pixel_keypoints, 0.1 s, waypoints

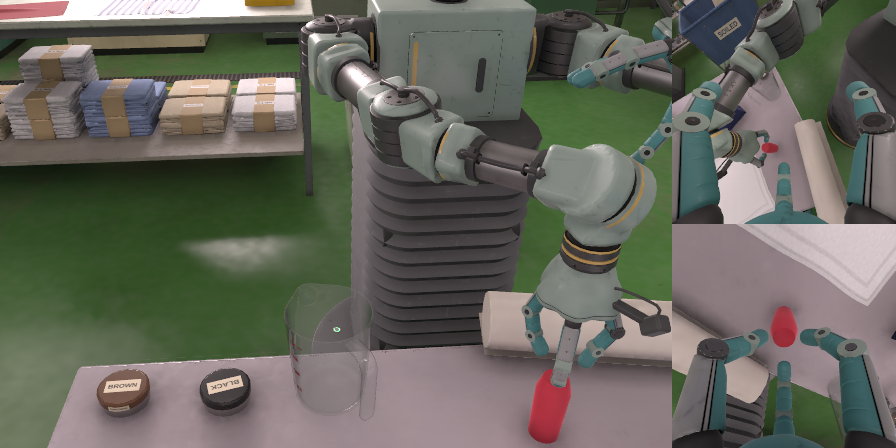R 279 167 760, 1 86 52, -99 6 -8, 43, tips 0 -29 147, 26 15 147, -26 15 147. L 323 -145 759, -78 50 38, -1 -62 79, 142, tips 0 82 147, 71 -41 147, -71 -41 147. Camera 677, -1 -85 -53

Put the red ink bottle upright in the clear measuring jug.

R737606519746717516694724516t500500500i500500500m500500500 L854234500738280500783372500
